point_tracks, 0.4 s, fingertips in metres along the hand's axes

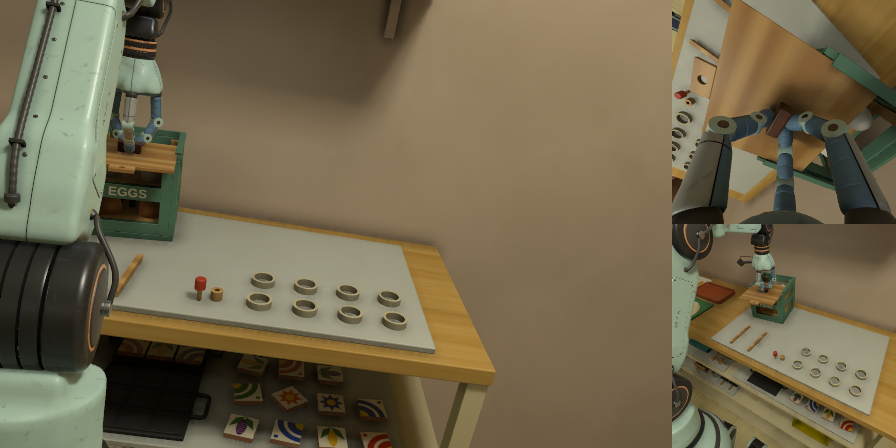R -362 -144 1038, -18 93 32, -16 -34 92, 9, tips 0 -20 146, 8 5 143, -6 6 144. Base. Camera 488, 18 -92 -35
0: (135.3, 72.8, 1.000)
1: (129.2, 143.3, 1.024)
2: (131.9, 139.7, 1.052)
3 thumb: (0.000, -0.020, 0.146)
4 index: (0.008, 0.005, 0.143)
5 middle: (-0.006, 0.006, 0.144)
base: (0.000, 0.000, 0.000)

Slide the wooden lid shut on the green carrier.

0: (139.8, 67.0, 1.063)
1: (134.6, 133.0, 1.093)
2: (136.2, 130.8, 1.111)
3 thumb: (0.000, 0.005, 0.132)
4 index: (0.005, -0.011, 0.137)
5 middle: (0.000, -0.011, 0.135)
